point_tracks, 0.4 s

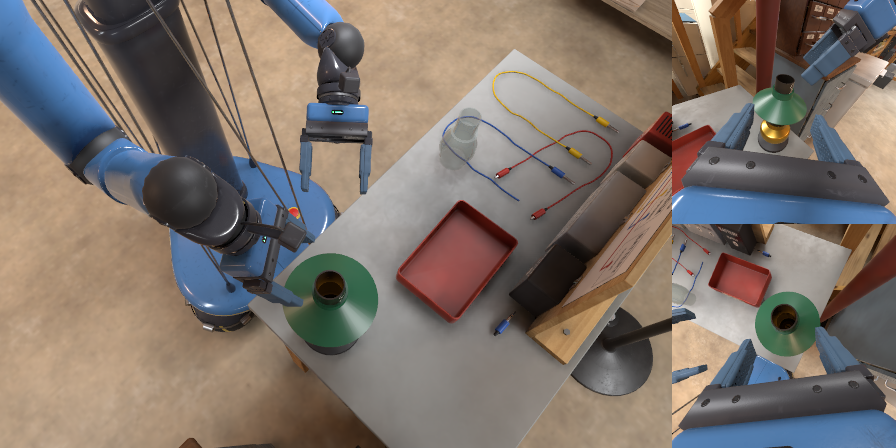R -55 62 682, 48 42 77, -16 90 -40, 84. L -2 -62 759, -5 99 -10, -100 -5 2, 80. Base. Camera 967, 0 -40 -92
0: (241.6, 232.0, 0.590)
1: (302.6, 233.1, 0.702)
2: (288.5, 302.9, 0.661)
10: (337.0, 108.8, 0.770)
11: (301.4, 182.1, 0.760)
12: (365.4, 184.9, 0.758)
base: (0.000, 0.000, 0.000)

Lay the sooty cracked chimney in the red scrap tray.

0: (266.5, 249.9, 0.626)
1: (320.3, 249.4, 0.738)
2: (308.5, 313.8, 0.698)
10: (337.1, 108.9, 0.770)
11: (301.5, 182.3, 0.760)
12: (365.5, 185.1, 0.758)
